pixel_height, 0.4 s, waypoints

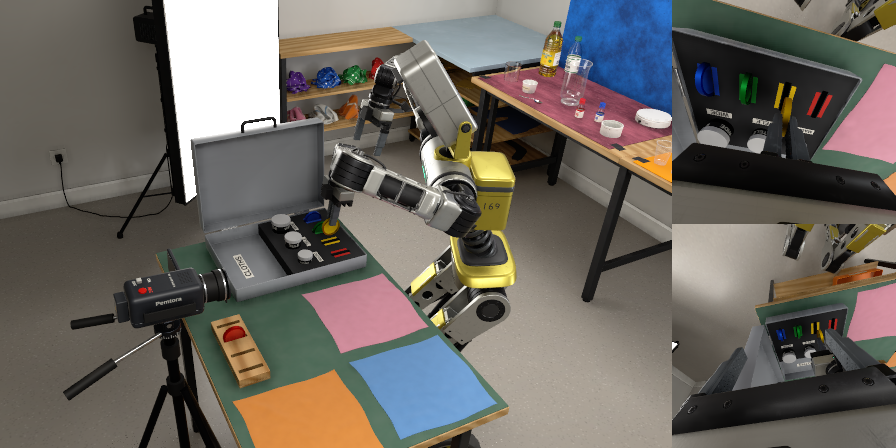R 119 847 1771, -23 97 -13, 47 0 -88, 110. L 16 1014 1601, -16 98 -8, 44 0 -90, 7. Base. Camera 1130, 2 54 84, 100 -3 0

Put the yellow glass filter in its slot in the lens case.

R366143283 L331223100500500500493 B500500500
